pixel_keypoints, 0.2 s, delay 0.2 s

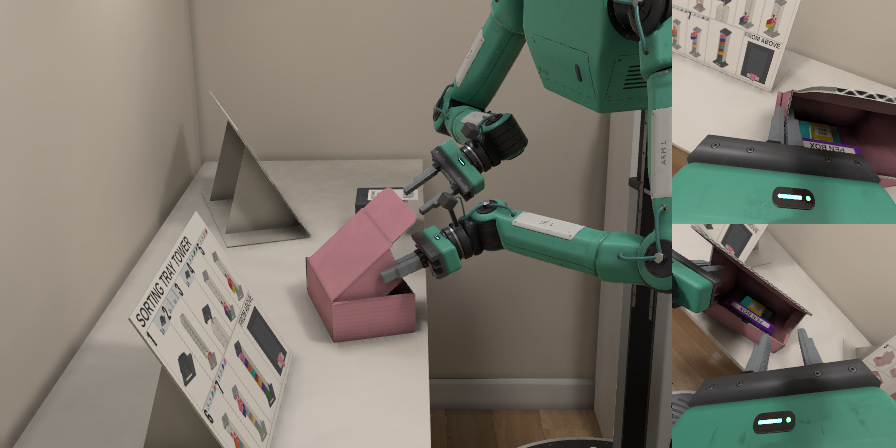R 156 -49 1984, -81 58 -7, -56 -74 37, 41. L 90 89 1820, -91 42 -8, -24 -34 91, 2. Base. Camera 812, -3 -94 -34

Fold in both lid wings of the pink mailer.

R632374461595458474571415457 L610532500548571498552576501 B500500500
